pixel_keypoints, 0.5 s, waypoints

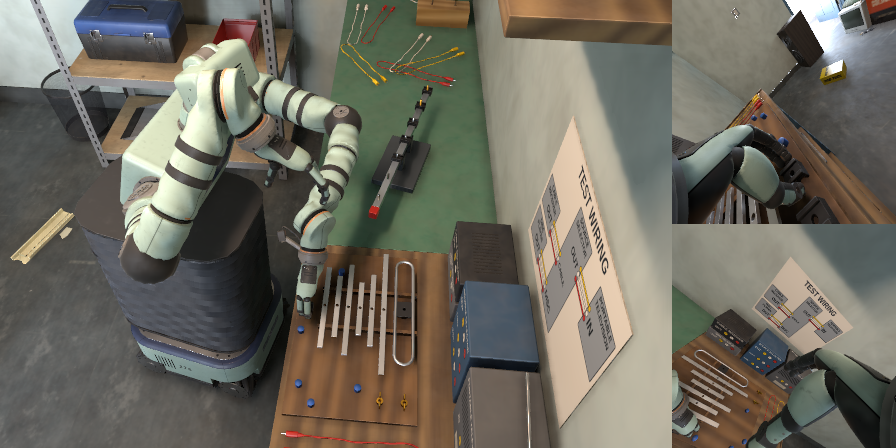R -66 -59 948, 0 65 76, 95 23 -20, 81, tips 13 -10 103, 18 89 104, 3 90 105. L -68 184 1300, 0 65 76, 10 -76 65, 30, tips 12 -18 104, 18 -61 105, 3 -61 105. Base. Camera 1134, -1 -65 -76

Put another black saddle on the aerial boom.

R455364500432437500488456500t500500500i500500500 L467573501471608498468629504t500494500i500508500m500508500 B500500500
